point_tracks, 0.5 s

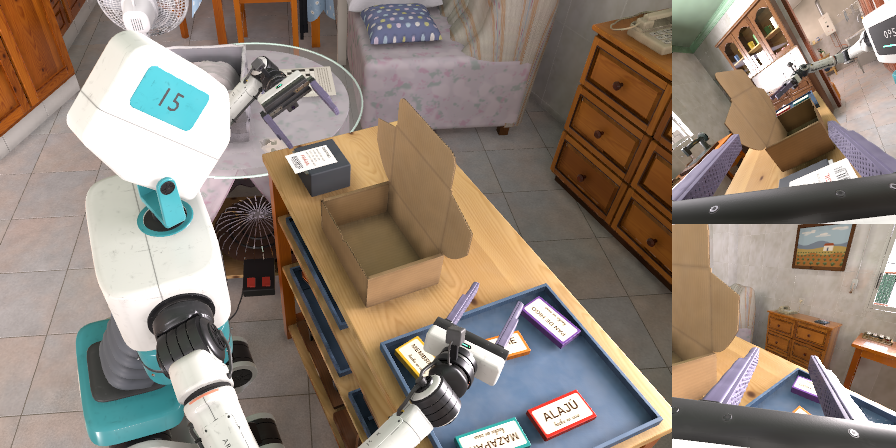R 291 140 1068, 54 -51 67, 84 39 -38, 73. L -60 -237 1410, 50 66 -56, -80 59 -3, 128. Base. Camera 1856, 0 -71 -71
0: (468.9, 341.6, 0.988)
1: (470.4, 288.3, 1.086)
2: (518.5, 310.5, 1.051)
10: (287.5, 98.1, 1.477)
11: (285.5, 142.9, 1.408)
12: (334.9, 106.9, 1.412)
base: (0.000, 0.000, 0.000)

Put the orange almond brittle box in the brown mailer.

0: (504.1, 326.1, 1.025)
1: (521.2, 283.7, 1.119)
2: (562.8, 314.4, 1.069)
10: (287.4, 98.0, 1.477)
11: (285.5, 142.8, 1.408)
12: (334.8, 106.7, 1.412)
